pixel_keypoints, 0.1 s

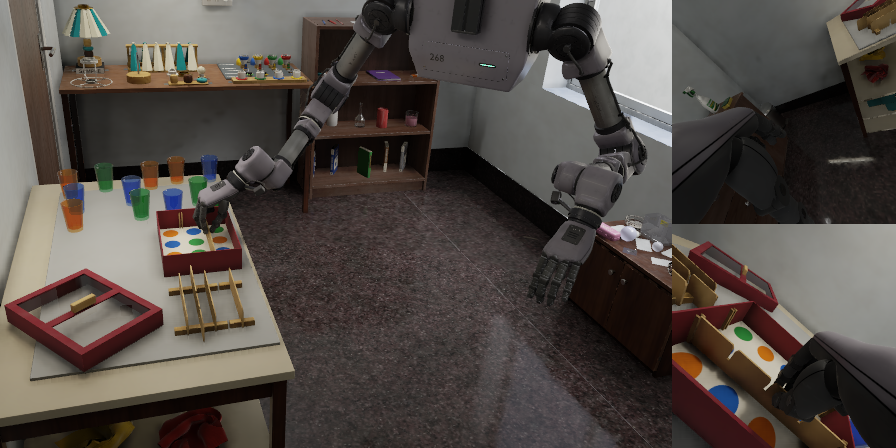R -347 12 1716, -24 89 38, -87 -3 -49, 1, tips 15 39 124, 21 56 126, 5 54 125, -12 43 55, -28 40 51. L 441 125 1298, -6 89 45, 68 -29 67, 96, tips 15 12 123, 26 -105 124, 5 -106 125, -16 -106 122, -40 -102 103. Base. Camera 862, 6 -89 -45

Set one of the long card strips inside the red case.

R380442498379502500367502497t500493500i501507500m500507500r500499503l500499502 L724512500 B500500500
